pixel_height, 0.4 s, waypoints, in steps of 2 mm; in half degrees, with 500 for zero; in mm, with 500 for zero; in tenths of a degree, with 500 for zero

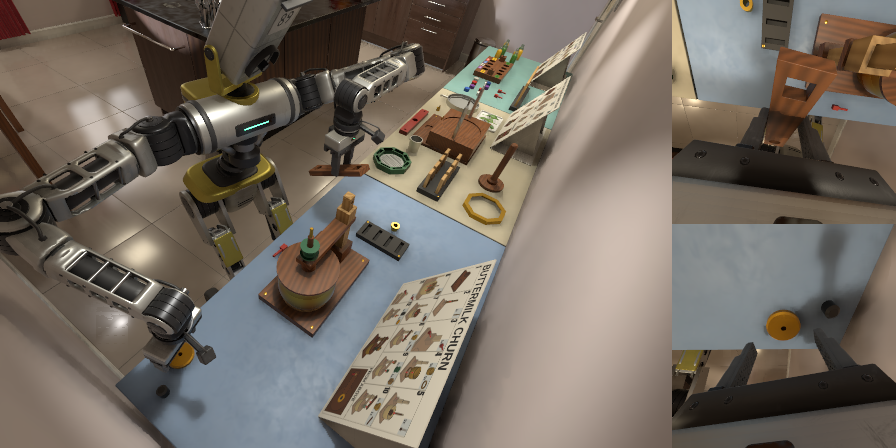R -259 735 263, -19 98 7, -33 0 -94, 80. L 80 557 707, 2 100 3, -64 3 -77, 41. Base. Camera 1581, 9 74 66, 99 -12 0

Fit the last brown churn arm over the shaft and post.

R177346423 L341158541484435516490 B500500500
